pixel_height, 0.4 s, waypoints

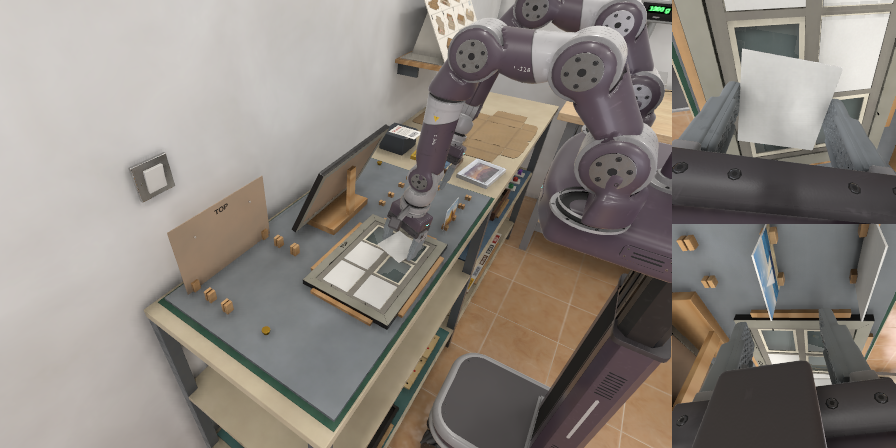R 290 616 1002, -31 94 -14, 82 19 -54, 62. L 168 665 761, -14 99 9, -66 -16 74, 75. Base. Camera 758, 0 62 79, 100 0 0

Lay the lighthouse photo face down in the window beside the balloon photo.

R431179140500504499500 L394255066492476483498 B500500500
